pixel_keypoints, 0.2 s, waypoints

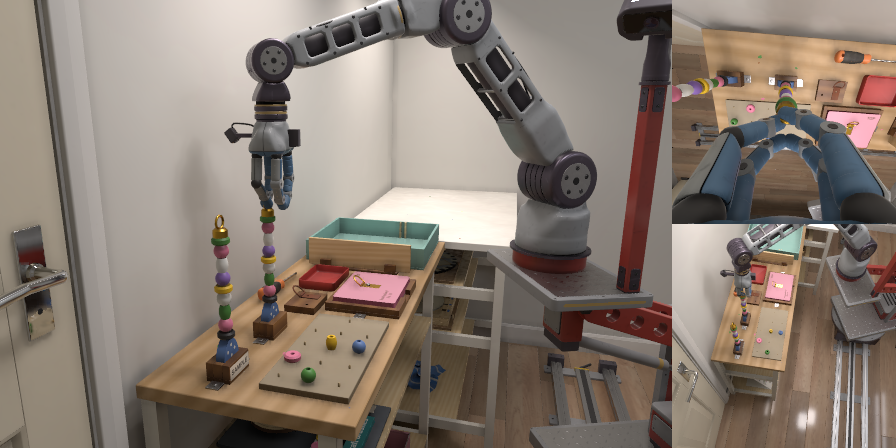R -117 -42 999, 0 97 23, 22 -22 95, 0, tips 9 -4 145, 18 1 144, -18 7 146, -18 -3 146. Base. Camera 1243, -1 -97 -24

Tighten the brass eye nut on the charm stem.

R435369501435467498439463503t510519489i500474483m500469480r500532479 B500500500
